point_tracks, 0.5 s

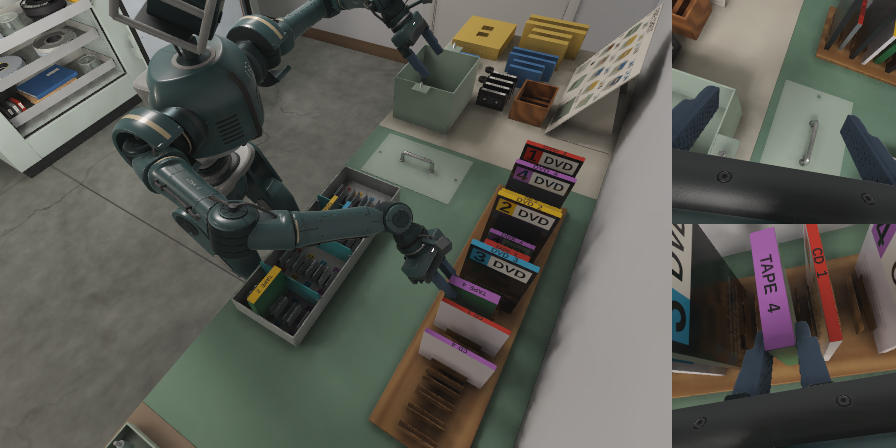R 247 132 835, 65 69 30, -52 70 -49, 21. L 258 -441 1067, 68 64 35, -43 74 -52, 110. Base. Camera 892, -7 -60 -79
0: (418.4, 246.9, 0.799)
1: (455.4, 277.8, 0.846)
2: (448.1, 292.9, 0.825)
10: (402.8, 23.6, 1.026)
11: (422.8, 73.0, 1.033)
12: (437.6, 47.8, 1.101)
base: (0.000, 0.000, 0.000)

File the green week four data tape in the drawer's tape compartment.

0: (372.2, 237.7, 0.771)
1: (413.0, 263.0, 0.828)
2: (411.9, 271.2, 0.817)
10: (402.6, 23.6, 1.026)
11: (422.7, 72.9, 1.033)
12: (437.5, 47.7, 1.101)
